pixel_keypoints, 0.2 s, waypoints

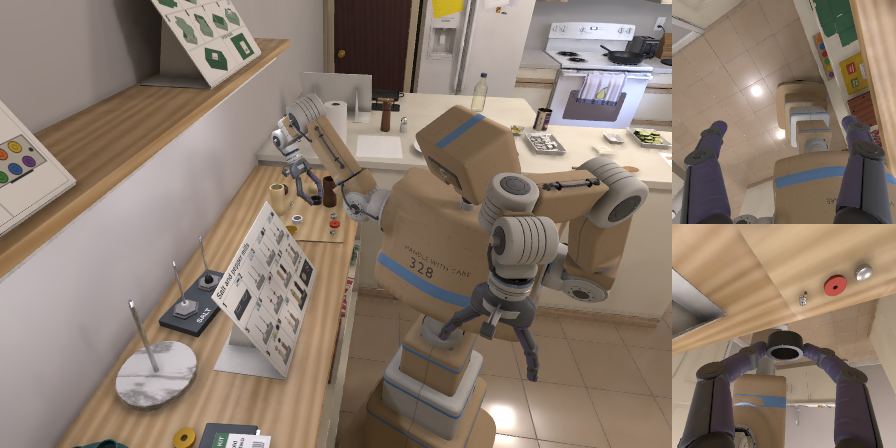R -74 -90 1437, 44 87 22, 57 -46 68, 36, tips 0 -25 146, 0 27 146. L 254 217 683, 0 83 56, -83 -31 45, 126, tips 0 75 146, 0 -74 147. Base. Camera 902, 1 -83 -56

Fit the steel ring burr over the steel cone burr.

R457396482465447481475442471t500513496i500481494 L665614500607662500694721500 B500500500
